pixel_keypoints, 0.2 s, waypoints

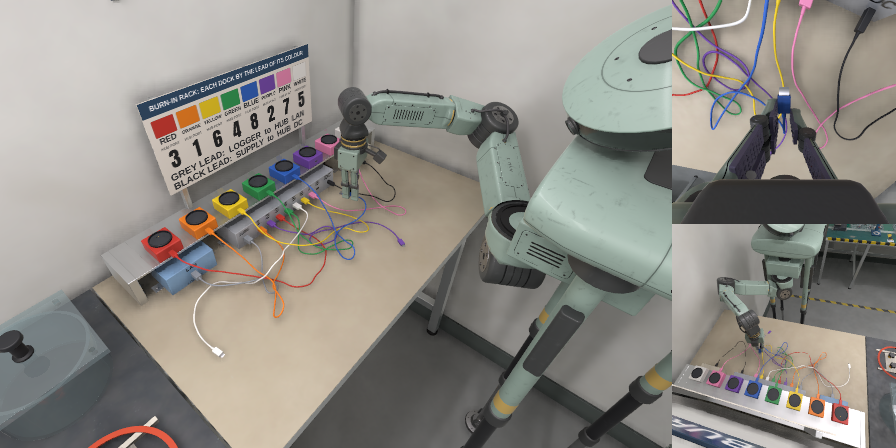R 45 -91 1039, 1 74 67, 39 -62 68, 15. Base. Camera 1582, -1 -74 -67

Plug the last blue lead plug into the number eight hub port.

R508394537505452538510445530 B500500500
